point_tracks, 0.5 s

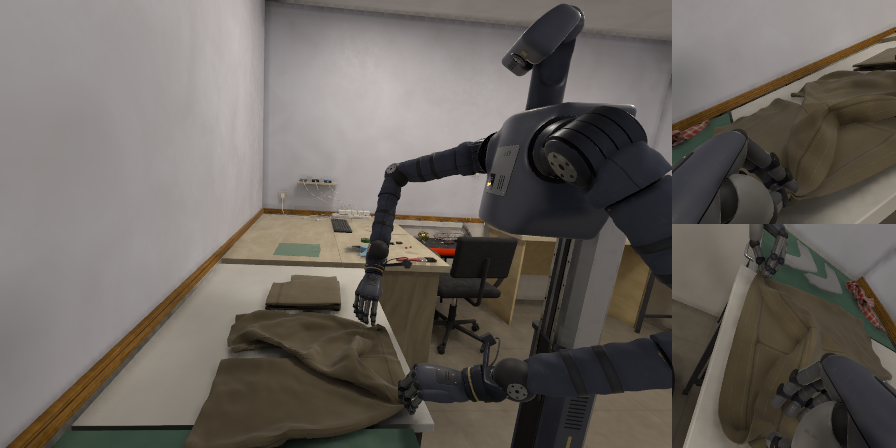R 113 299 988, -6 98 16, -30 14 -94, 22, tips 13 28 123, 23 66 127, 3 65 126, -13 65 121, -28 65 109. L 167 378 691, -36 76 54, 90 44 -2, 0, tips 11 -51 120, 21 -55 126, 4 -58 128, -13 -47 122, -28 -49 109. Base. Camera 532, 6 -98 -20
0: (373.9, 281.0, 0.969)
1: (372.0, 314.5, 1.008)
2: (369.4, 320.1, 0.968)
3: (0.013, 0.028, 0.123)
4: (0.023, 0.066, 0.127)
5: (0.003, 0.065, 0.126)
6: (-0.013, 0.065, 0.121)
7: (-0.028, 0.065, 0.109)
10: (440.0, 366.3, 0.626)
11: (414.5, 395.8, 0.691)
12: (406.4, 391.7, 0.691)
13: (0.011, -0.051, 0.120)
14: (0.021, -0.055, 0.126)
15: (0.004, -0.058, 0.128)
16: (-0.013, -0.047, 0.122)
17: (-0.028, -0.049, 0.109)
base: (0.000, 0.000, 0.000)

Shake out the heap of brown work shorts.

0: (373.6, 282.1, 0.959)
1: (372.6, 312.7, 1.017)
2: (368.5, 323.5, 0.948)
3: (0.015, 0.012, 0.124)
4: (0.022, 0.081, 0.126)
5: (0.003, 0.081, 0.126)
6: (-0.013, 0.081, 0.122)
7: (-0.027, 0.081, 0.109)
10: (439.9, 366.4, 0.625)
11: (414.5, 395.9, 0.690)
12: (406.4, 391.8, 0.691)
13: (0.020, -0.073, 0.107)
14: (0.020, -0.033, 0.116)
15: (0.005, -0.043, 0.120)
